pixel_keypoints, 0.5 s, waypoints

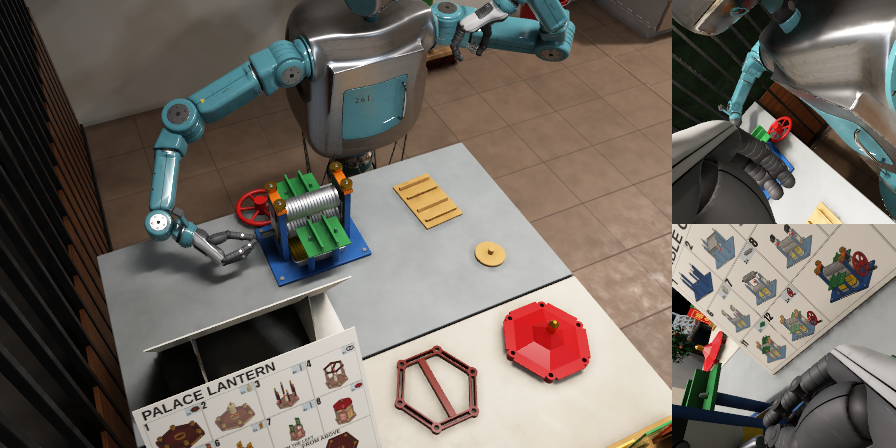R -214 39 1464, 92 -31 25, 34 93 -11, 0, tips 15 43 123, 22 55 126, 3 50 125. L 341 -440 1514, 0 65 76, 97 -18 15, 38, tips 15 -20 124, 21 -74 125, 4 -73 125. Base. Camera 1246, 0 -65 -76

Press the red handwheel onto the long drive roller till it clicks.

R369544501t502521490i499486493m501493496 L640179500643241500620246500t500500500i500500500m500500500
